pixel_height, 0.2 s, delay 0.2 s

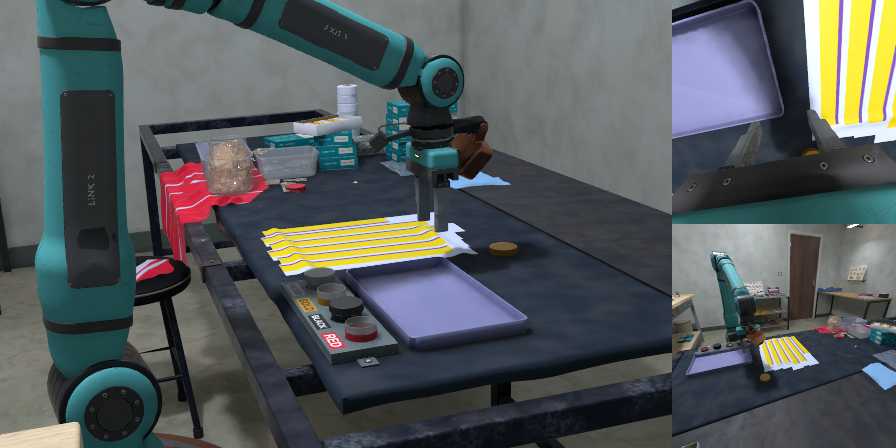R 138 378 1355, -1 100 -1, -28 0 96, 63. Camera 464, -1 27 96, 100 5 0

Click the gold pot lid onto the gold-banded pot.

R486211079500500500500
